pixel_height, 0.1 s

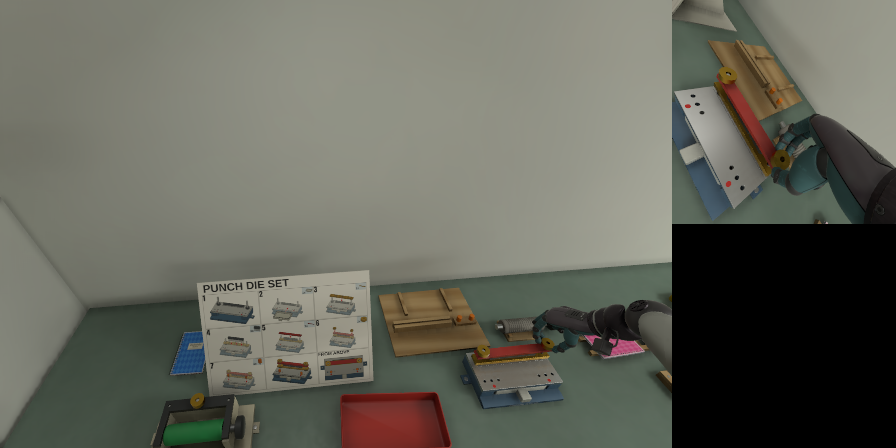R 540 739 463, 1 100 -2, -56 2 83, 21, tips 14 28 124, 24 64 125, 6 64 125, -10 40 59, -21 40 54. Base. Camera 846, 0 61 79, 100 0 0

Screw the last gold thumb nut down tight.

R546341107502566500485t503518494i498492498m500492497r500501498l500501499 B500500500
